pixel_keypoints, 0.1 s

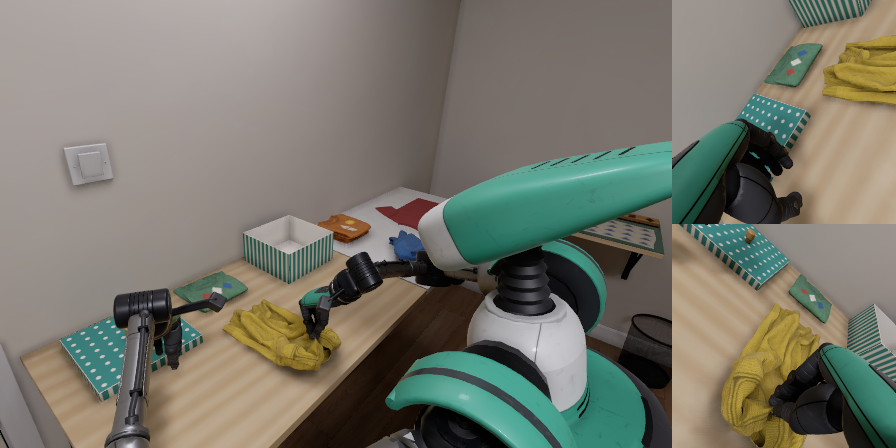R -48 248 812, -5 91 41, -81 -27 52, 0, tips 13 43 124, 22 48 125, 4 51 126, -13 47 121, -28 49 109. L -315 255 696, -5 91 42, 37 41 -84, 26, tips 15 -26 124, 21 -67 125, 4 -68 125, -13 -67 122, -28 -70 109. Base. Camera 648, 5 -91 -41

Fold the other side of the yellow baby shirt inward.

R479596500481665499475659500t509542473i496476487m501485491r500501500l500501500 L330619500t500500500i500499500m500500500r500500500l500500500 B500500500
